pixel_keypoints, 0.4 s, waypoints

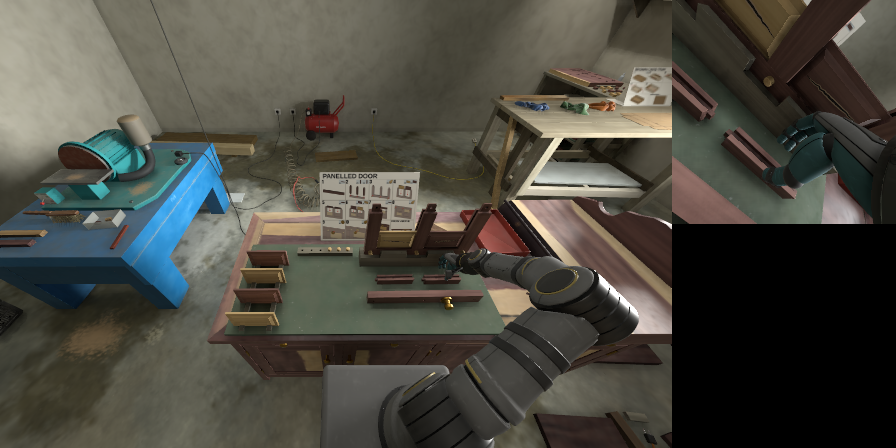R 394 175 853, -1 74 67, -1 -67 74, 37, tips 13 15 105, 19 65 105, 3 65 104. Base. Head 0 45. Camera 806, 0 -71 -71

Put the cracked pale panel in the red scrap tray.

R592504416585554422580531434t500497500i501501500m502500501 B500500500
